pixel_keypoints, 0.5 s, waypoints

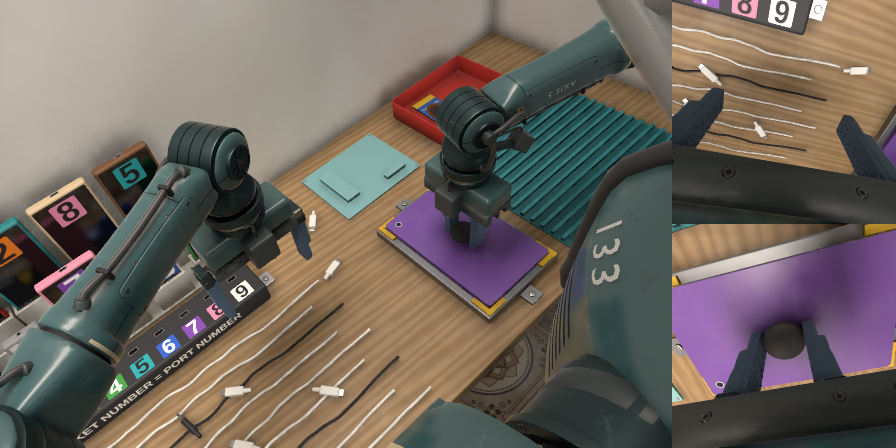R 188 10 768, 16 63 76, 63 53 -57, 36. L -87 67 657, 16 63 76, 76 -57 32, 110. Base. Camera 655, -16 -63 -76

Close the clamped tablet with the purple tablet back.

R630423502622503488632514515 L401487500 B500500500
